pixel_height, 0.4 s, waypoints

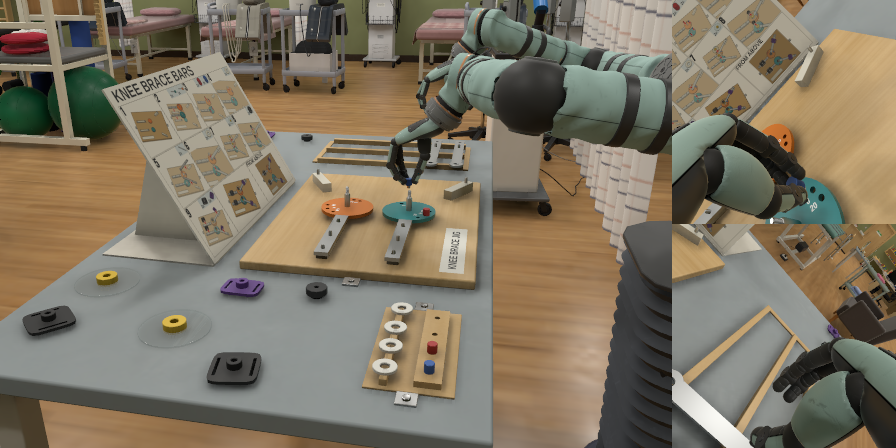R 226 312 1470, 0 100 0, -97 0 22, 34, tips 12 16 104, 18 62 105, 3 63 105. L 127 355 1102, 0 100 0, 98 0 -21, 4, tips 12 -31 105, 20 -47 106, 5 -50 105. Base. Camera 432, 0 37 93, 100 1 0

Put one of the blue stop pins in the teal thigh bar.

R437108120500500500501t500500500i500500500m500500500 L409177076500500500496t501493498i499503499m499503499 B500500500
